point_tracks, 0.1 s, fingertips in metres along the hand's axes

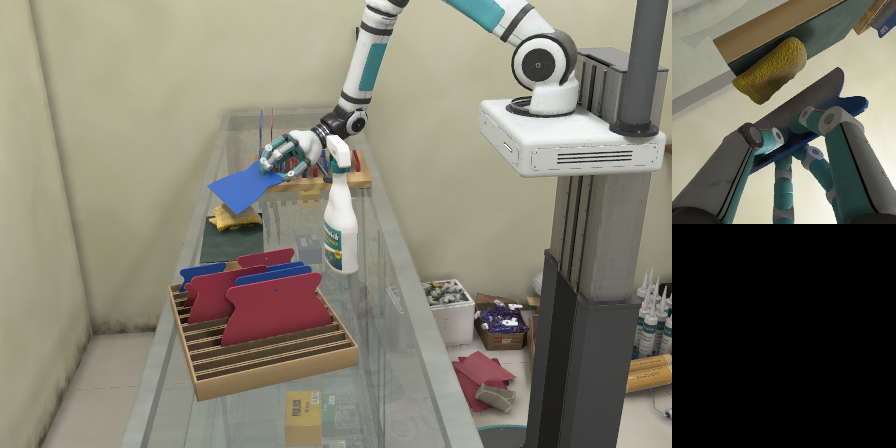R -167 -122 1667, -80 56 -22, -38 -75 -54, 1, tips 0 -7 145, 22 -8 145, 6 7 143, -6 7 143, -23 -8 145. Base. Camera 696, -2 -92 -40
0: (305.8, 145.1, 1.693)
1: (267.2, 175.4, 1.672)
2: (263.4, 168.5, 1.661)
3 thumb: (0.000, -0.007, 0.145)
4 index: (0.022, -0.008, 0.145)
5 middle: (0.006, 0.007, 0.143)
6 ring: (-0.006, 0.007, 0.143)
7 little: (-0.023, -0.008, 0.145)
base: (0.000, 0.000, 0.000)

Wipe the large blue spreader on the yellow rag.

0: (306.0, 149.7, 1.698)
1: (267.5, 179.9, 1.677)
2: (263.8, 173.3, 1.666)
3 thumb: (0.000, 0.005, 0.138)
4 index: (0.022, -0.004, 0.145)
5 middle: (-0.001, -0.002, 0.135)
6 ring: (0.002, -0.002, 0.134)
7 little: (-0.023, -0.004, 0.145)
